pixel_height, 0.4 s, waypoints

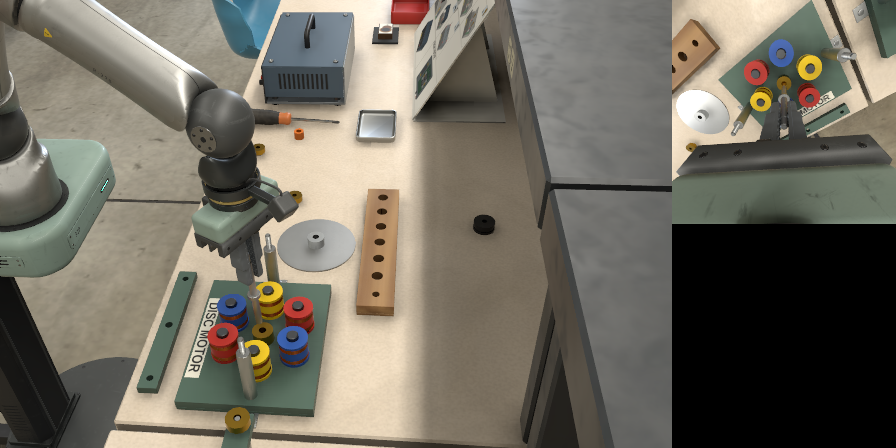R -140 635 678, 3 100 -2, -58 0 -81, 9. Camera 782, -3 64 77, 100 4 0

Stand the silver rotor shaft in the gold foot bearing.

R250274141500500500491
